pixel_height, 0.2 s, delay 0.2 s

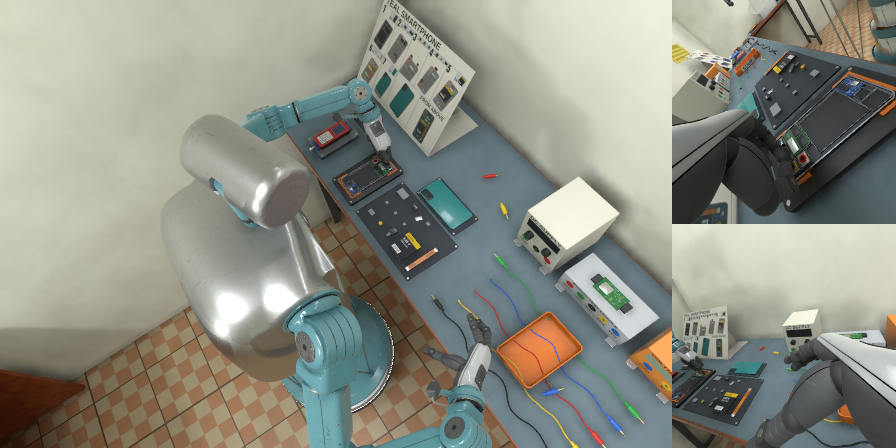R 67 998 215, -43 57 69, 85 0 53, 96, tips 15 -12 123, 21 106 124, 4 106 125. L -70 1202 820, 0 100 0, -52 0 85, 0, tips 18 -40 105, 19 -54 106, 7 -44 67. Base. Camera 1224, -16 88 44, 98 17 0

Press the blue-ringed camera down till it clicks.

R449334226t500500500 L387162026500500500501t500502502i500498502m500501507 B500500500
